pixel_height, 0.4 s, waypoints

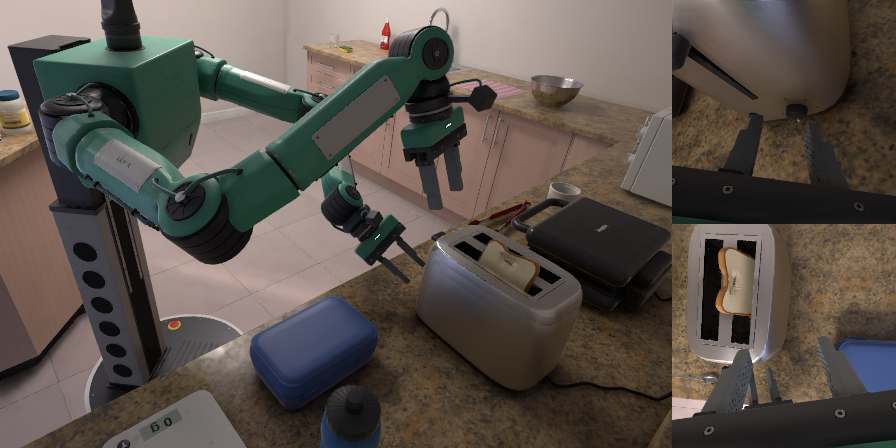R 189 314 603, 31 94 -15, -62 8 -78, 60. L 194 579 742, 76 54 -36, -65 62 -44, 38. Camera 648, 3 53 84, 100 -5 0

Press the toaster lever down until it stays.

R445191334500500500500 L423231151489492549462
